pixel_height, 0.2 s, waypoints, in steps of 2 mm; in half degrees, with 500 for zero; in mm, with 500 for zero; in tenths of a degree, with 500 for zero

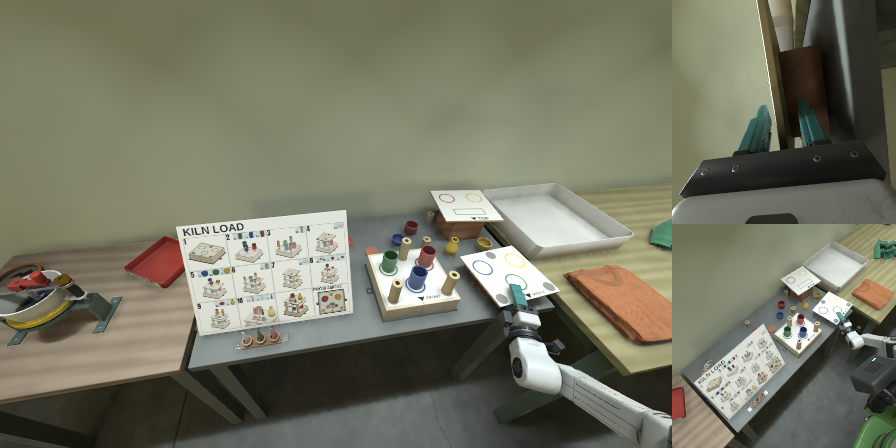R 532 658 423, 27 0 96, 0 100 0, 38. Base. Camera 1481, 0 67 75, 100 0 0

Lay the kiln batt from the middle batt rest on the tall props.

R511292411500500500462 B500500500
